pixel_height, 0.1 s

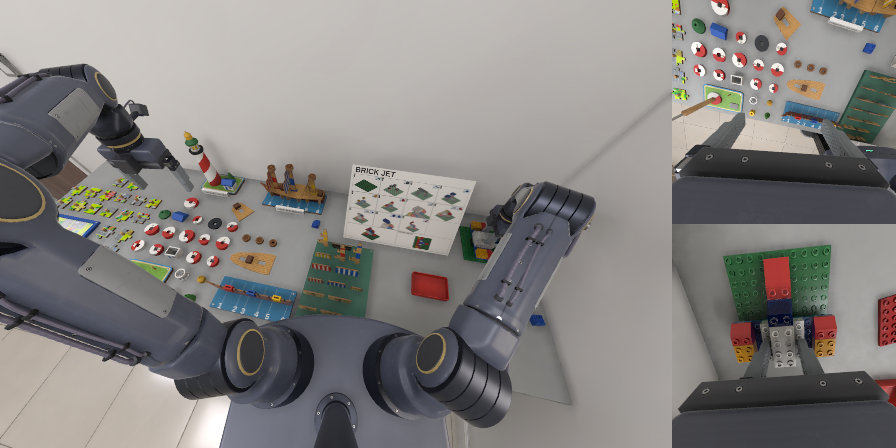R 577 731 445, 0 100 0, -19 0 -98, 40. L -428 407 396, 0 100 0, 100 0 -6, 110. Base. Camera 805, 0 83 56, 100 0 0

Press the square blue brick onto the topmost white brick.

R488234083500500500506 L164184397 B500500500
